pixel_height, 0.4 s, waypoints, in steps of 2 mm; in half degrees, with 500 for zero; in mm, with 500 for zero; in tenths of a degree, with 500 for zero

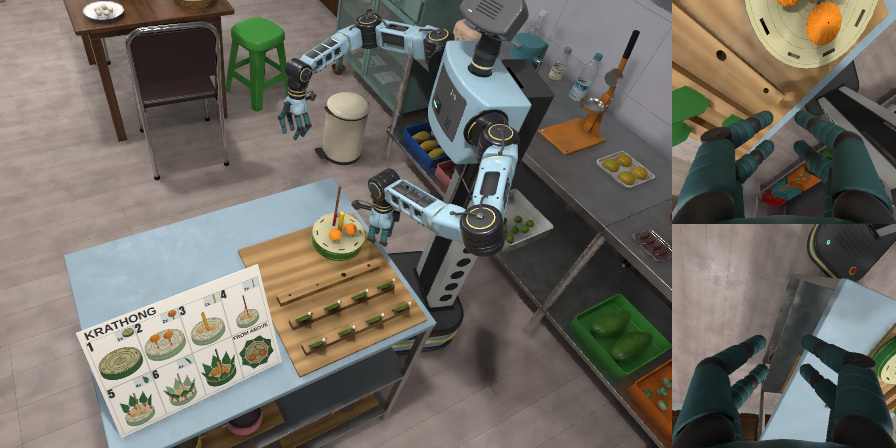R -25 1124 1396, -1 98 -17, 73 -11 -68, 36, tips 19 -26 131, 19 26 131, -19 26 131, -19 -26 131. L 259 1128 948, 14 99 1, 35 -6 93, 21, tips 19 19 131, 19 -19 131, -19 -19 131, -19 19 131. Base. Camera 2076, 8 75 66, 99 -11 0

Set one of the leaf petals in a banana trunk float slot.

R293131476500500500501t500500499i500501500m500500500r500501500 L396268479520437506501i500500500m500500500r500500500 B500500500
